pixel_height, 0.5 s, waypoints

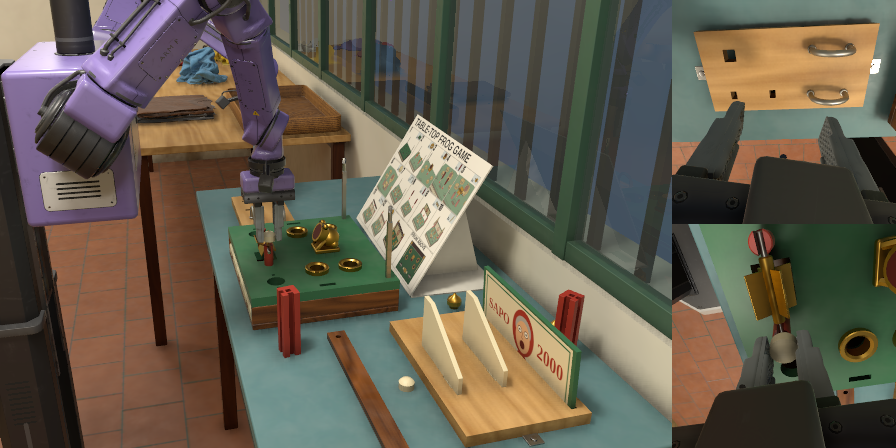R -126 518 1198, 0 100 0, 97 0 26, 24. L -182 481 1605, 0 100 0, 4 0 -100, 69. Base. Camera 653, 0 38 92, 100 0 0

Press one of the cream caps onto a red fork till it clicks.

R268233132501500500476 L260153172 B500500500
